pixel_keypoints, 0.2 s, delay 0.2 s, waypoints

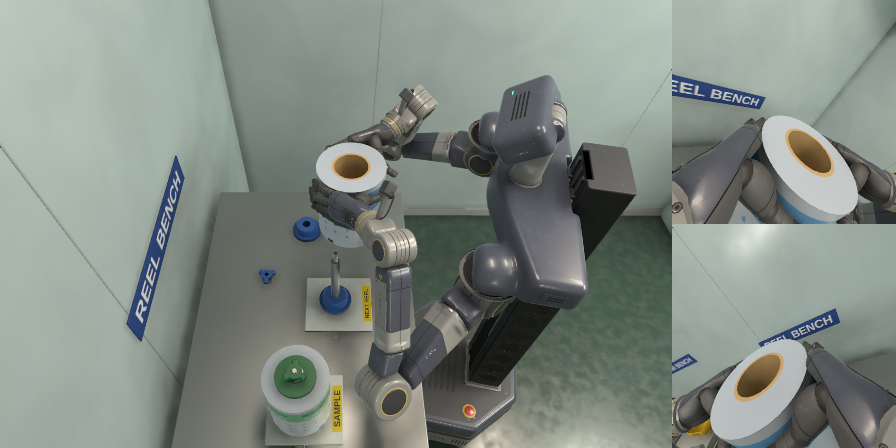R 46 -114 1099, -20 95 -23, -98 -17 14, 96, tips 16 -38 104, 21 131 106, 5 130 108, -13 131 104, -30 124 84. L 37 -83 1076, 19 -46 86, 98 16 -13, 96, tips 15 38 105, 20 -131 106, 4 -131 108, -13 -131 104, -31 -124 84. Base. Camera 1311, 0 -61 -79

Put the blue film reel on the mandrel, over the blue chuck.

R515393484529473486480459486t509506503i506479512m499495503r500500500l500501499 L490510499528481500477468502t509494503i506511508m500500500r500500500l500499499 B500501500
